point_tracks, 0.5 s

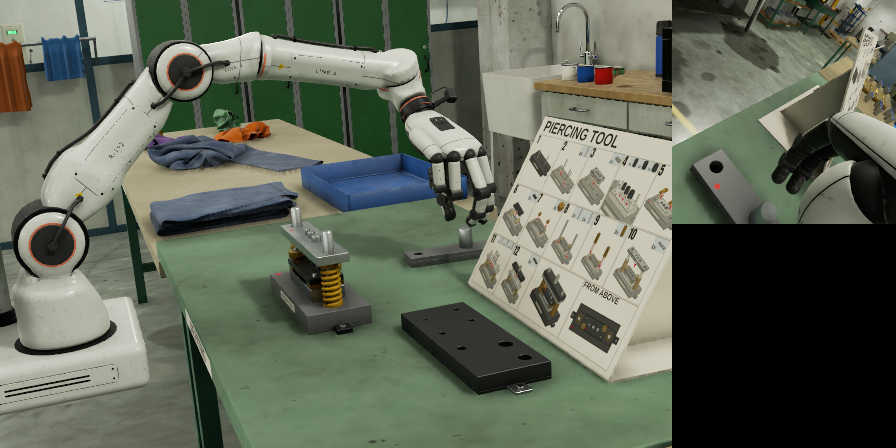R 232 -21 1592, 12 97 20, 52 11 -85, 52, tips 21 30 177, 34 103 178, 9 103 178, -14 57 94, -30 55 85. Base. Camera 469, -9 -97 -24
0: (456.3, 146.2, 1.567)
1: (449.5, 209.3, 1.622)
2: (475.0, 213.4, 1.561)
3: (0.021, 0.030, 0.177)
4: (0.034, 0.103, 0.178)
5: (0.009, 0.103, 0.178)
6: (-0.014, 0.057, 0.094)
7: (-0.030, 0.055, 0.085)
base: (0.000, 0.000, 0.000)

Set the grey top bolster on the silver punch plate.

0: (457.7, 163.0, 1.574)
1: (453.7, 225.8, 1.622)
2: (473.5, 229.4, 1.575)
3: (0.021, 0.038, 0.177)
4: (0.034, 0.095, 0.178)
5: (0.009, 0.094, 0.178)
